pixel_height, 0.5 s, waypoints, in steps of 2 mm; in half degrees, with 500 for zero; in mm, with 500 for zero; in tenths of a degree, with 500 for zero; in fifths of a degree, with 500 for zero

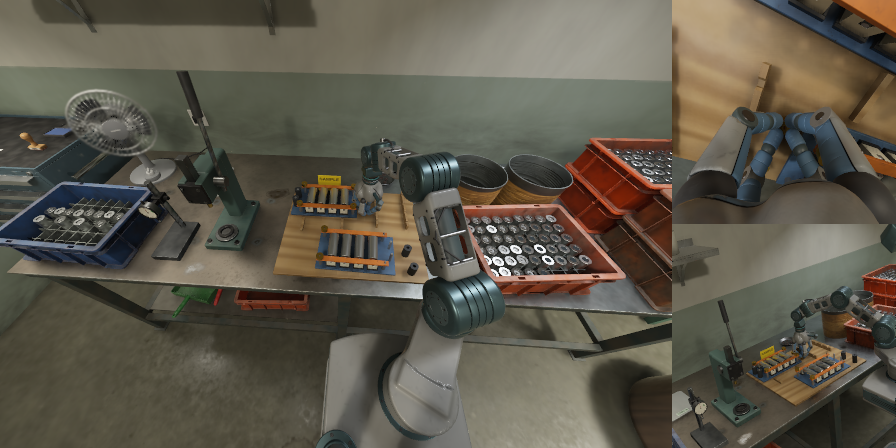R 123 683 639, 0 100 1, -88 0 47, 13, tips 0 -16 157, 15 0 157, 0 16 158, -15 0 158. Base. Head 4 50. Camera 1543, 0 77 64, 100 0 0

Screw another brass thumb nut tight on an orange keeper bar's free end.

R364207441500540500519t500490500i510500500m500509500r489500499 B500500500
